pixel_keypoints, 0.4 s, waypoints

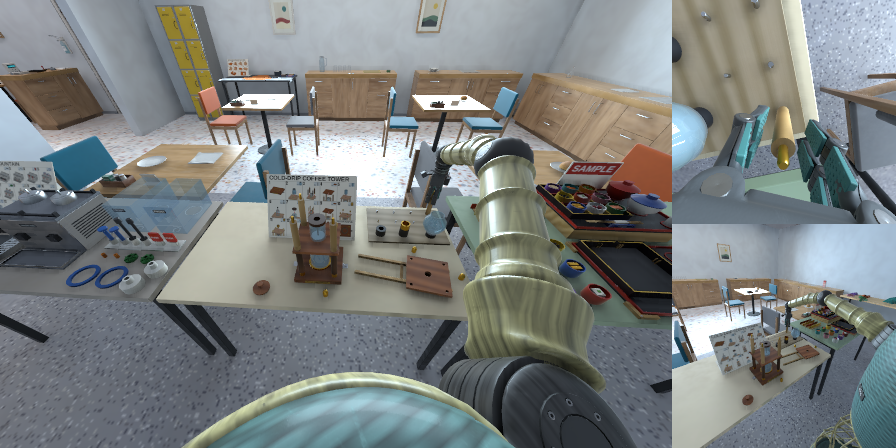R 491 -133 1140, 2 75 67, 55 -56 61, 50. Base. Head -27 41. Camera 772, -1 -75 -66

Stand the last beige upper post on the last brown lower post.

R601429501594462511596458490 B500500500
